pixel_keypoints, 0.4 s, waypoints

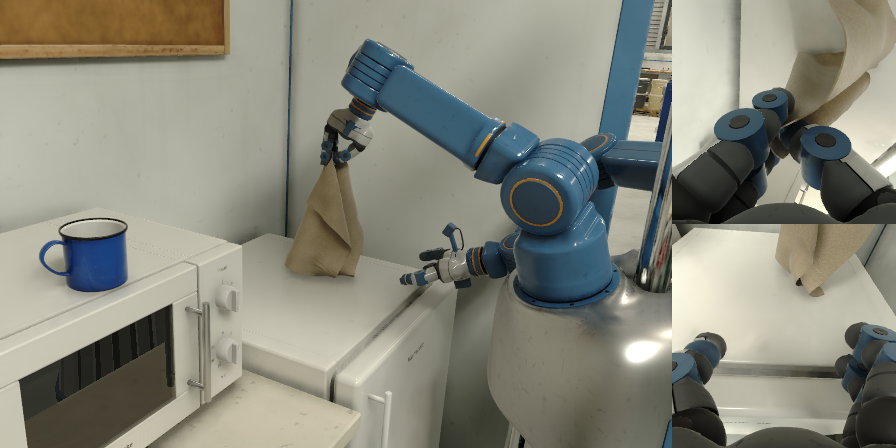R 182 99 1304, -83 18 53, 49 -25 84, 90, tips 0 -57 116, 15 56 118, -15 55 118. L -6 -153 1391, -50 79 35, 84 54 -2, 0, tips 0 4 116, 21 -2 116, -16 -10 120. Camera 1426, 5 -95 -31

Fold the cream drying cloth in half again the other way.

R636555500572581498593555502t500501500i500500500m500500500 L532361486504428488497420487t500485488i494509495m501516490
